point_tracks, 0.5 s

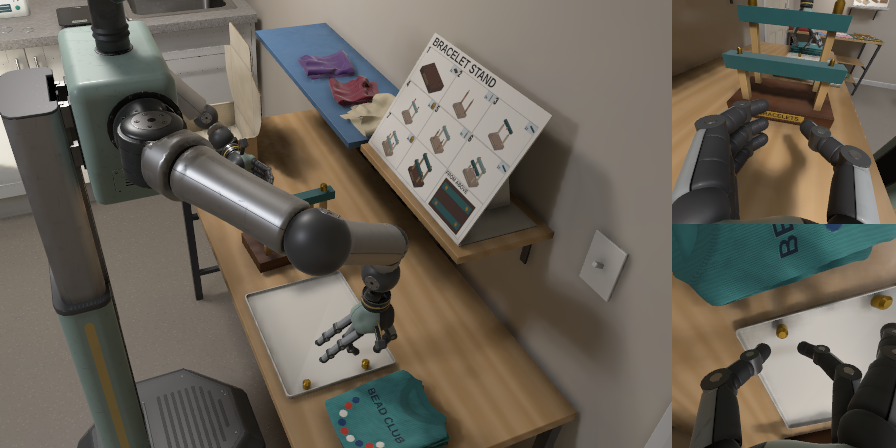R 67 272 1363, -8 76 64, -97 7 -21, 30, tips 0 -25 145, 23 102 130, 0 23 146, -23 102 130. L -219 -95 1775, 55 70 -45, -82 33 -47, 36, tips 0 28 144, 23 -26 147, 0 -26 146, -23 -26 146. Base. Camera 1113, 3 -79 -61
0: (372.5, 310.4, 1.286)
1: (376.7, 345.8, 1.368)
2: (354.6, 348.4, 1.358)
3: (0.000, -0.025, 0.145)
4: (0.023, 0.102, 0.130)
5: (0.000, 0.023, 0.146)
6: (-0.023, 0.102, 0.130)
10: (238.2, 162.0, 1.829)
11: (249.7, 192.8, 1.761)
12: (266.8, 186.8, 1.788)
13: (0.000, 0.028, 0.144)
14: (0.023, -0.026, 0.147)
15: (0.000, -0.026, 0.146)
16: (-0.023, -0.026, 0.146)
base: (0.000, 0.000, 0.000)

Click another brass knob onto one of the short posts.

0: (372.7, 312.3, 1.289)
1: (376.9, 347.5, 1.371)
2: (354.9, 350.1, 1.361)
3: (0.000, -0.024, 0.145)
4: (0.023, 0.101, 0.130)
6: (-0.023, 0.101, 0.129)
13: (0.000, 0.029, 0.144)
14: (0.023, -0.026, 0.146)
